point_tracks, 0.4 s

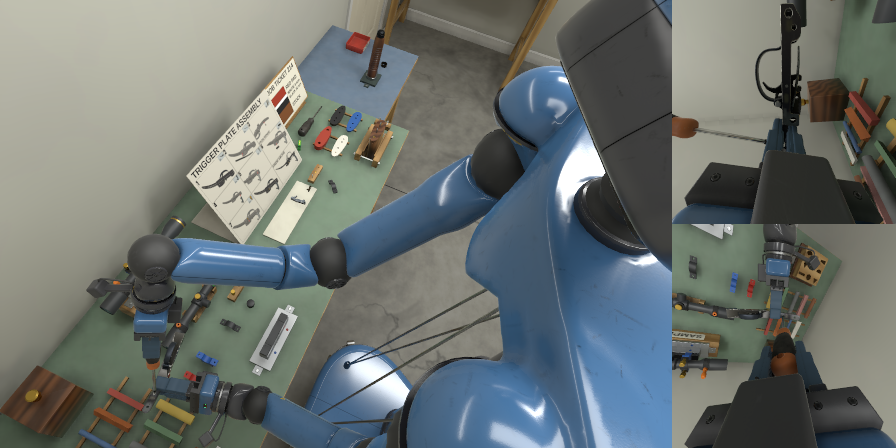R -345 223 756, -28 76 58, 20 64 -74, 33. L -389 358 889, -97 -23 -9, -24 74 62, 7. Base. Camera 1150, 12 -54 -84
0: (152.6, 300.0, 0.686)
1: (153.8, 329.8, 0.776)
2: (150.1, 353.8, 0.737)
10: (213.4, 395.1, 0.900)
11: (159.8, 387.6, 0.898)
12: (159.3, 381.5, 0.881)
base: (0.000, 0.000, 0.000)

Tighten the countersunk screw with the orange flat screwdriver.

0: (152.2, 300.3, 0.685)
1: (152.7, 331.9, 0.771)
2: (149.7, 351.7, 0.739)
10: (213.5, 394.9, 0.900)
11: (159.7, 386.6, 0.895)
12: (159.4, 382.2, 0.882)
